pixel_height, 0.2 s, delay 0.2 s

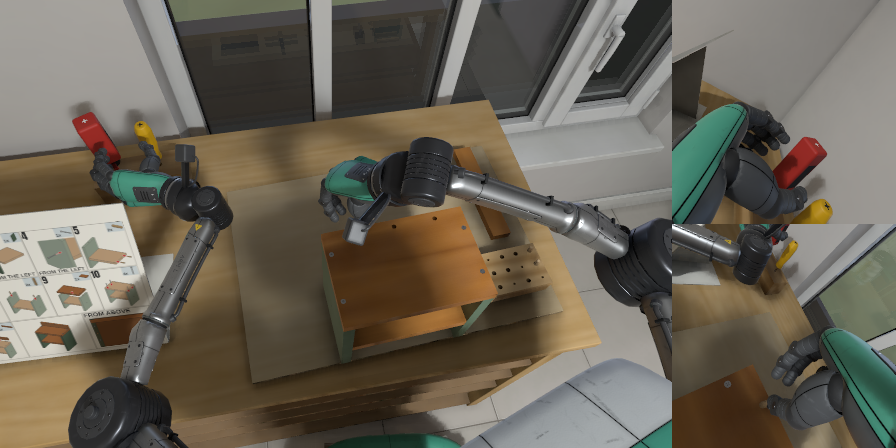R 20 617 368, 0 100 -1, -74 1 67, 16, tips 15 31 125, 24 62 125, 6 62 125, -10 41 66, -22 39 59. L -376 653 527, -45 21 87, 89 13 43, 52, tips 15 -13 124, 21 -80 125, 4 -81 125, -13 -81 121, -27 -82 109. Base. Camera 880, 1 87 50, 100 -1 0

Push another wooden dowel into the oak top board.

R384198305501500501499t500500500i500500500m500500500r500500499l500500500 L123150227500500500501t500500500i500500500m500500500r500500500l500500500 B500500500
